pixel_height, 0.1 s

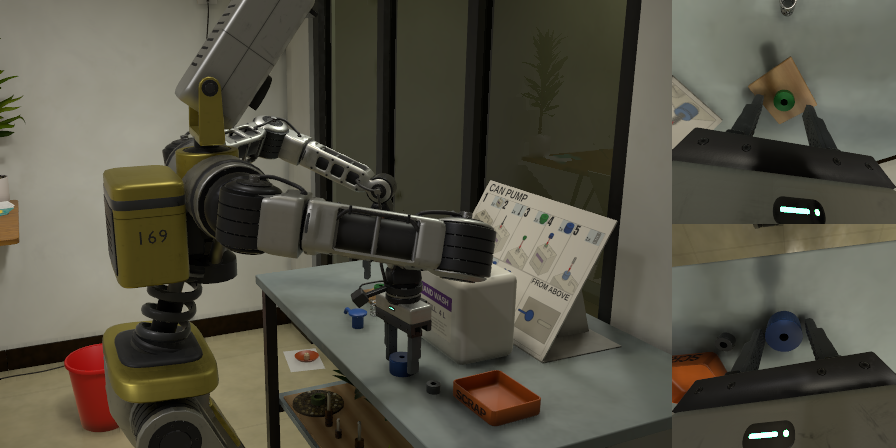R 118 588 1234, 0 100 0, -51 0 86, 57. L 102 555 1617, 0 100 0, -92 0 39, 56. Base. Camera 612, 0 26 97, 100 1 0

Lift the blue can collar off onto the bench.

R401359023500500500509 L380274058 B500500500
